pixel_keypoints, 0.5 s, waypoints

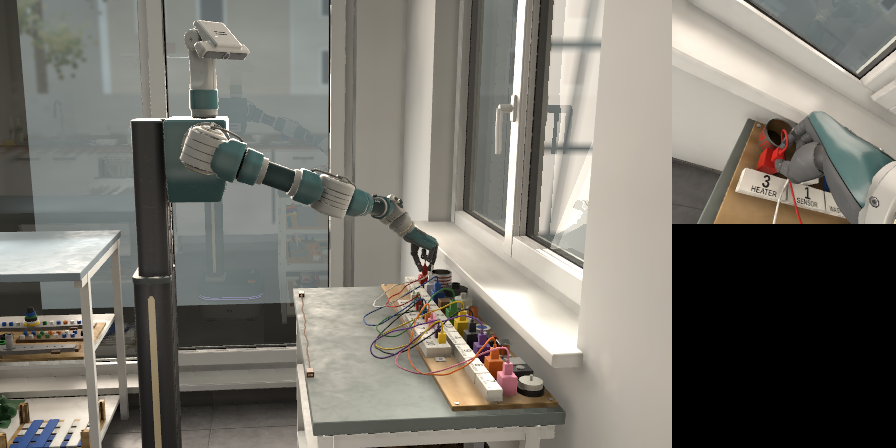R 273 132 2124, 5 94 33, 100 -4 -6, 3, tips 12 34 124, 16 60 125, 7 45 63, -10 43 56, -22 42 51. Base. Camera 1434, 1 -98 -20

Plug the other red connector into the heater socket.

R587513501585568501589567501t506526490i505475489m500500500r500500500l501499501 B500500500
